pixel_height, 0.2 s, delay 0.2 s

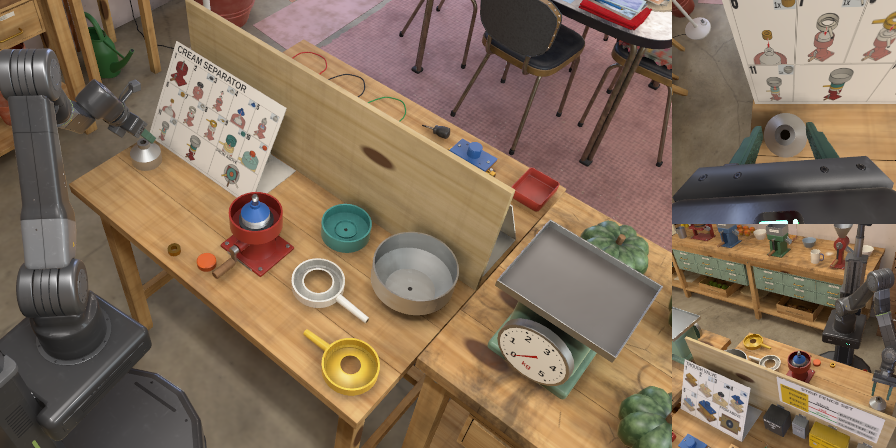R -467 1317 1417, 28 87 41, 82 0 -57, 62. Base. Camera 1423, 4 76 64, 100 -6 0

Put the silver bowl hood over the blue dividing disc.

R142139082500500500495 B500500500
